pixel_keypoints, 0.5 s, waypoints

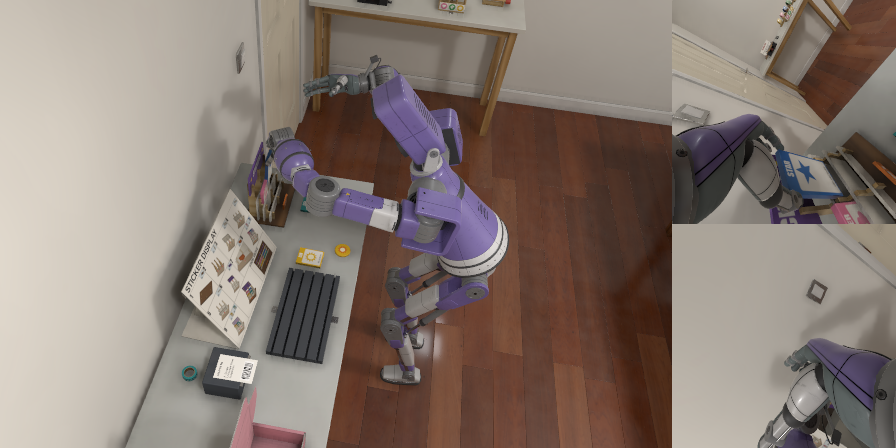R -53 -426 1878, -70 47 -53, -70 -33 63, 96, tips 15 -12 123, 21 106 124, 4 106 125, -13 107 122. L -235 -247 2128, -46 52 72, -15 75 -65, 43, tips 15 -8 124, 15 -88 125, 7 -44 64, -10 -43 56. Base. Camera 1675, 5 -65 -76

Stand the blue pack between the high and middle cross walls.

R508280500 L445368506429406508432393503t501488500i501512500m500501501r500501501 B500500500
